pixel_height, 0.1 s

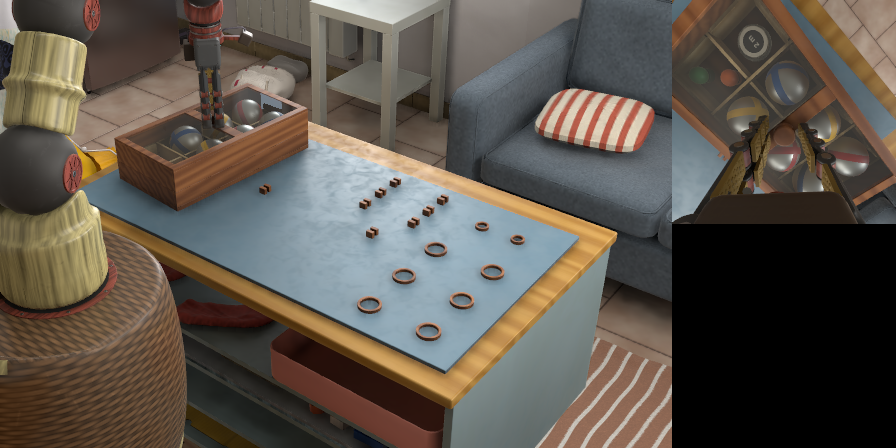R -265 918 1855, 0 100 0, -15 0 99, 40. Base. Camera 1045, 0 54 84, 100 0 0

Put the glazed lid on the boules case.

R211107139 B500500500
